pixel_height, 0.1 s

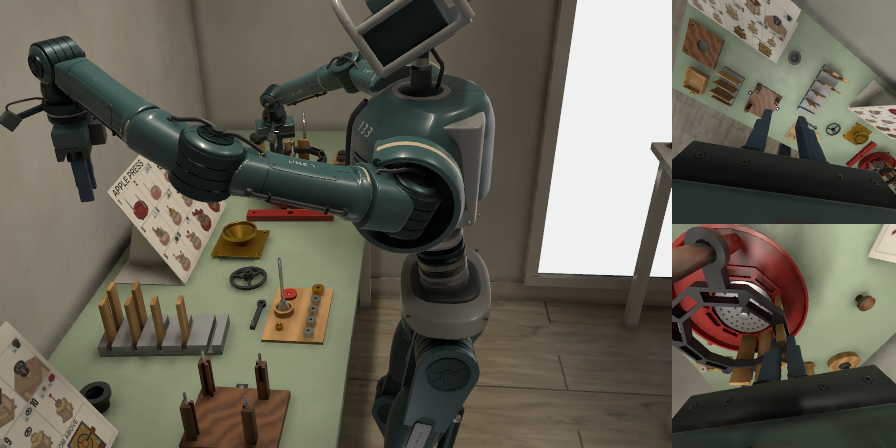R -211 831 1858, -6 95 32, -98 0 -20, 9. L -417 477 953, -1 100 0, -23 0 97, 34. Base. Camera 973, -2 51 86, 100 4 0

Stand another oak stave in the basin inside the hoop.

R275152141500500500525 L087187495 B500500500
